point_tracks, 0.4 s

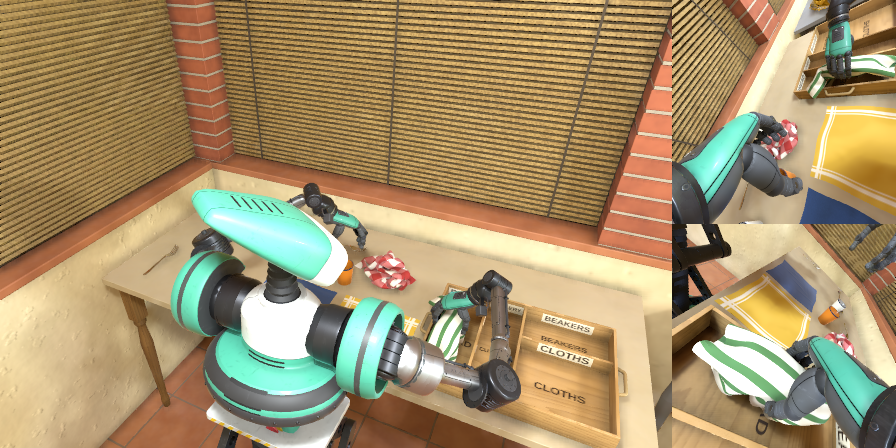R 345 310 1406, 1 84 54, -90 -23 37, 64, tips 16 5 124, 21 85 125, 4 84 125, -13 84 121, -28 82 109. L 39 71 1470, 2 85 53, -96 17 -23, 69, tips 15 -5 124, 21 -89 125, 4 -89 125, -13 -90 122, -28 -92 108. Base. Camera 1915, -1 -84 -54
0: (453.6, 295.2, 1.341)
1: (462.3, 329.4, 1.390)
2: (434.9, 320.8, 1.422)
3: (0.016, 0.005, 0.124)
4: (0.021, 0.085, 0.125)
5: (0.004, 0.084, 0.125)
6: (-0.013, 0.084, 0.121)
7: (-0.028, 0.082, 0.109)
10: (347.3, 213.0, 1.406)
11: (333.9, 247.9, 1.459)
12: (360.7, 242.9, 1.480)
13: (0.015, -0.005, 0.124)
14: (0.021, -0.089, 0.125)
15: (0.004, -0.089, 0.125)
16: (-0.013, -0.090, 0.122)
17: (-0.028, -0.092, 0.108)
base: (0.000, 0.000, 0.000)

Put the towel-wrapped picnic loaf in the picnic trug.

0: (459.8, 298.6, 1.337)
1: (466.0, 332.0, 1.389)
2: (443.4, 324.9, 1.415)
3: (0.016, 0.027, 0.122)
4: (0.020, 0.074, 0.124)
5: (0.004, 0.078, 0.124)
6: (-0.013, 0.081, 0.121)
7: (-0.028, 0.081, 0.109)
10: (347.2, 213.1, 1.406)
11: (333.8, 248.0, 1.459)
12: (360.7, 242.9, 1.480)
15: (0.004, -0.090, 0.125)
